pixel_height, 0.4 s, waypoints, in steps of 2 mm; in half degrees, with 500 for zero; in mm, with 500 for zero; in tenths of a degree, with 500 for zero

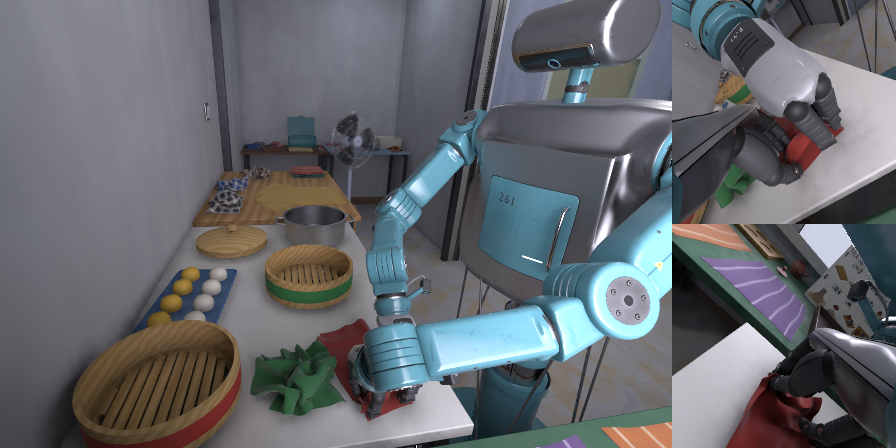R 138 474 427, 0 100 -3, 19 -3 -98, 0, tips 15 38 125, 22 49 125, 4 48 125. L 68 479 418, 0 100 2, 26 2 -97, 32, tips 16 -22 124, 21 -69 125, 4 -69 125. Base. Camera 1274, 1 36 93, 100 -3 0

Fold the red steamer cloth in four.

R405391400500500500501t504530485i497480490m500492495 L364398397500505500487t499494500i500507500m500508500 B500500500
